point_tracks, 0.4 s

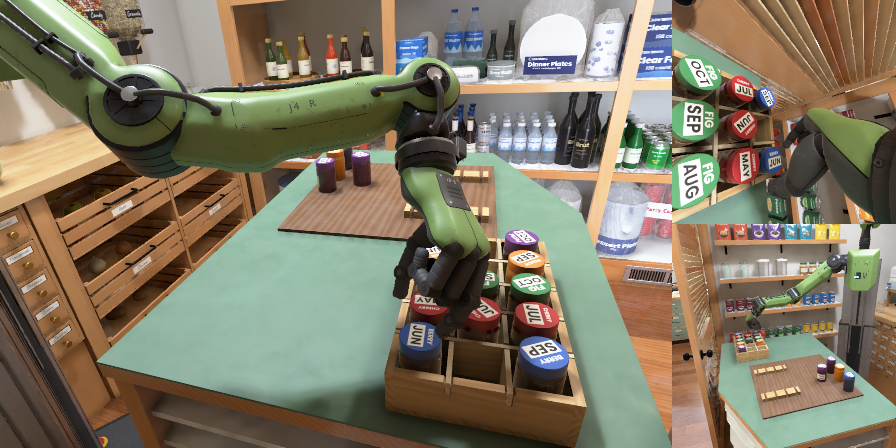R 91 85 433, -33 90 27, 48 41 -78, 35, tips 15 12 124, 15 81 125, 7 43 73, -10 40 65. Base. Camera 1293, -8 -88 -46
0: (470.3, 198.7, 0.401)
1: (405.9, 290.6, 0.455)
2: (439.6, 320.0, 0.412)
3: (0.015, 0.012, 0.124)
4: (0.015, 0.081, 0.125)
5: (0.007, 0.043, 0.073)
6: (-0.010, 0.040, 0.065)
base: (0.000, 0.000, 0.000)

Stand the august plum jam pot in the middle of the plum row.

0: (434.4, 159.5, 0.469)
1: (388.3, 248.5, 0.518)
2: (423.3, 266.7, 0.480)
5: (0.006, 0.044, 0.074)
6: (-0.010, 0.040, 0.066)
